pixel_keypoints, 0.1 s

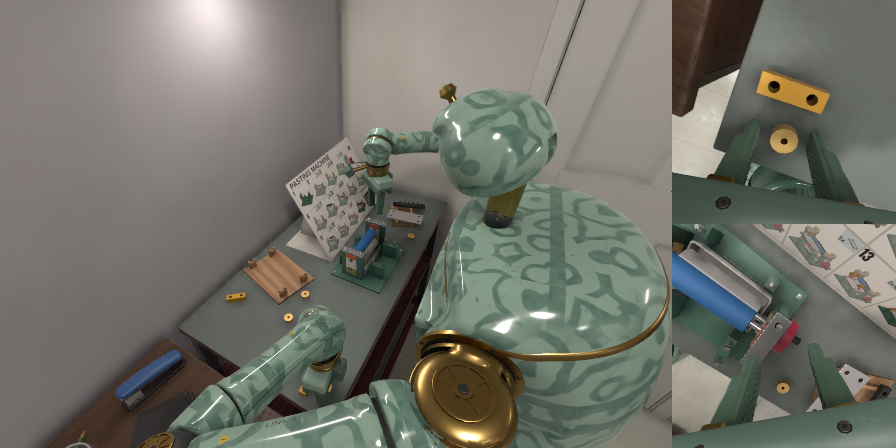R 126 -56 993, 3 80 60, -35 -56 75, 44. L -22 357 684, 3 79 61, 33 -58 75, 44. Base. Camera 1514, -3 -79 -61

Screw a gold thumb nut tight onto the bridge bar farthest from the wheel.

R540422500 L486697499492729484487752515 B500500500
